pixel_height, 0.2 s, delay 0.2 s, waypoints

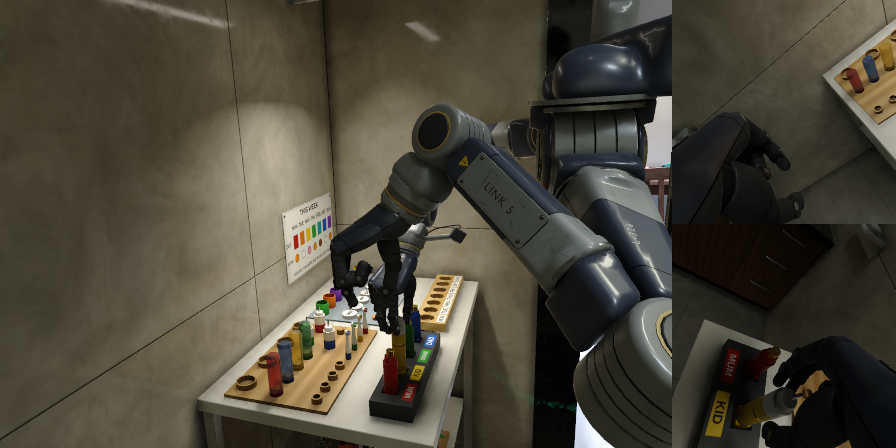R 100 410 868, 1 100 0, -63 1 -78, 35, tips 15 22 124, 24 72 125, 6 72 126, -10 40 65, -21 38 58. L 27 242 595, 0 100 0, 93 0 -37, 14, tips 15 -27 124, 15 -67 126, 6 -44 74, -10 -40 66, -21 -39 60. Base. Camera 545, -1 23 97, 100 6 0

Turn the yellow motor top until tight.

R397322136499453500501t500500500i500500500m500500500r500500500l500501501 L366298303t500501500i500500500m500500500r500500500l500500500 B500500500
